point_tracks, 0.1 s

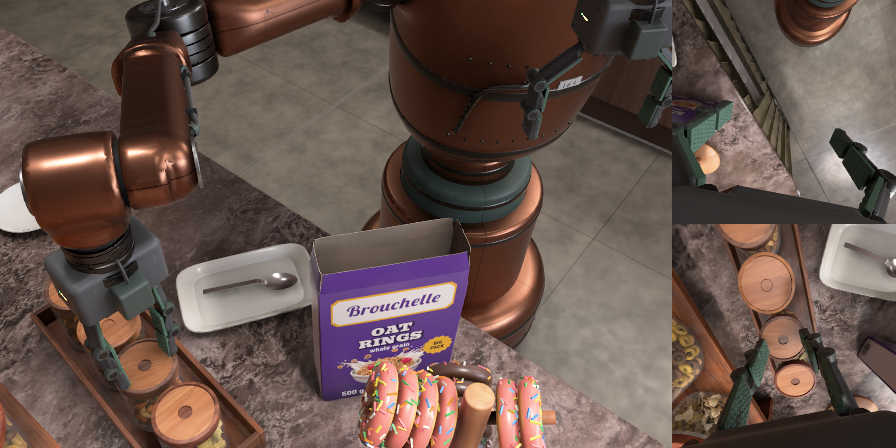R -220 148 748, 0 69 72, 72 -50 48, 51. L 308 -118 808, 0 68 73, 99 -11 10, 138. Camera 783, 0 -68 -73
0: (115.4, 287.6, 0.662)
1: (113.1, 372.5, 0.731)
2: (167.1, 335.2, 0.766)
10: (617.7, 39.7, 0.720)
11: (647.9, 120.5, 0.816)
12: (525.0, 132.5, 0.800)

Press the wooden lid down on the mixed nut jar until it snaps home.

0: (121.8, 308.4, 0.683)
1: (120.4, 387.4, 0.754)
2: (171.6, 350.4, 0.787)
10: (615.9, 42.0, 0.718)
11: (646.7, 122.5, 0.814)
12: (523.4, 134.8, 0.799)
